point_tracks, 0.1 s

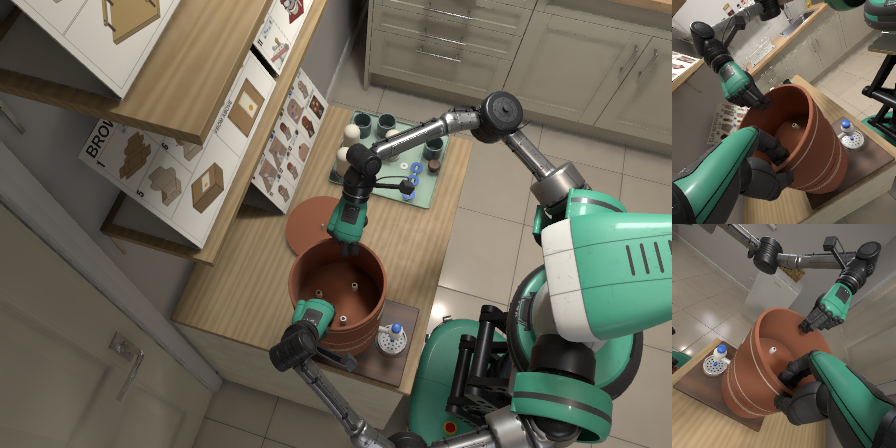R 40 46 1340, 1 44 90, -33 85 -41, 3, tips 15 40 123, 24 58 125, 6 58 125, -10 43 56, -22 41 51. L -29 225 1251, 0 44 90, -32 85 -41, 3, tips 15 -41 124, 23 -59 125, 7 -59 126, -10 -43 55, -22 -42 51. Base. Camera 1556, 0 -43 -90
0: (353.2, 220.1, 1.232)
1: (354.0, 238.9, 1.345)
2: (350.8, 247.5, 1.335)
3: (0.015, 0.040, 0.123)
4: (0.024, 0.058, 0.125)
5: (0.006, 0.058, 0.125)
6: (-0.010, 0.043, 0.056)
7: (-0.022, 0.041, 0.051)
10: (319.9, 311.5, 1.142)
11: (319.7, 333.3, 1.246)
12: (323.3, 323.3, 1.255)
13: (0.015, -0.041, 0.124)
14: (0.023, -0.059, 0.125)
15: (0.007, -0.059, 0.126)
16: (-0.010, -0.043, 0.055)
17: (-0.022, -0.042, 0.051)
base: (0.000, 0.000, 0.000)

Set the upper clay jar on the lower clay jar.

0: (354.4, 220.5, 1.234)
1: (354.8, 239.8, 1.346)
2: (352.1, 247.3, 1.338)
3: (0.017, 0.067, 0.109)
4: (0.021, 0.044, 0.118)
5: (0.005, 0.043, 0.117)
6: (-0.011, 0.042, 0.056)
7: (-0.021, 0.041, 0.052)
10: (321.7, 312.0, 1.143)
11: (321.4, 333.1, 1.247)
12: (324.5, 324.4, 1.256)
13: (0.017, -0.069, 0.109)
14: (0.021, -0.044, 0.118)
15: (0.005, -0.044, 0.118)
16: (-0.011, -0.044, 0.055)
17: (-0.021, -0.041, 0.051)
